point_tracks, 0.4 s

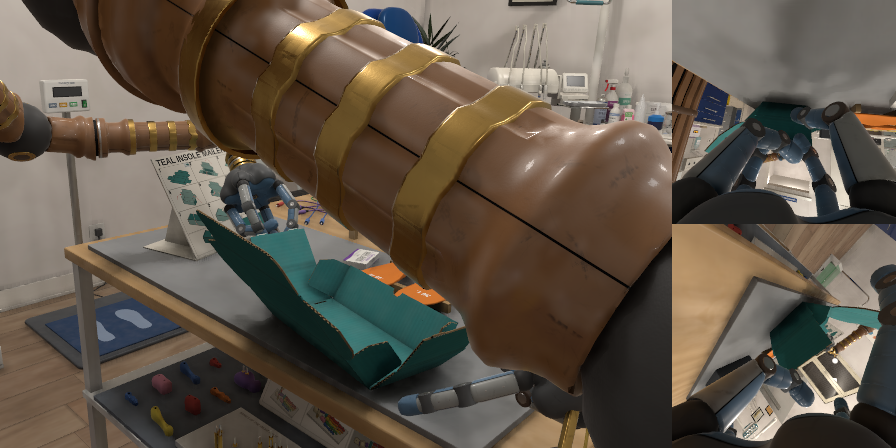R 188 184 757, -49 27 83, -27 -95 16, 86, tips 0 34 122, 136 0 163, 0 140 161, -137 0 163. L -132 35 1221, 34 83 -45, 26 37 89, 42, tips 0 27 179, -18 0 138, 0 -35 179, -35 0 179. Base. Camera 1308, 3 -96 -29
0: (564.9, 363.4, 0.658)
1: (500.2, 414.5, 0.749)
2: (474.1, 329.8, 0.766)
3: (0.000, 0.034, 0.122)
4: (0.136, 0.000, 0.163)
5: (0.000, 0.140, 0.161)
6: (-0.137, 0.000, 0.163)
10: (251.6, 192.1, 1.275)
11: (274.2, 245.7, 1.249)
12: (262.9, 234.9, 1.193)
13: (0.000, 0.027, 0.179)
14: (-0.018, 0.000, 0.138)
15: (0.000, -0.035, 0.179)
16: (-0.035, 0.000, 0.179)
base: (0.000, 0.000, 0.000)

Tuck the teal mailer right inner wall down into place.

0: (523.9, 378.4, 0.709)
1: (464.5, 418.4, 0.804)
2: (444.5, 338.3, 0.815)
3: (0.000, 0.034, 0.120)
10: (259.8, 196.7, 1.245)
11: (283.8, 251.3, 1.218)
12: (272.5, 240.0, 1.163)
14: (-0.027, 0.000, 0.120)
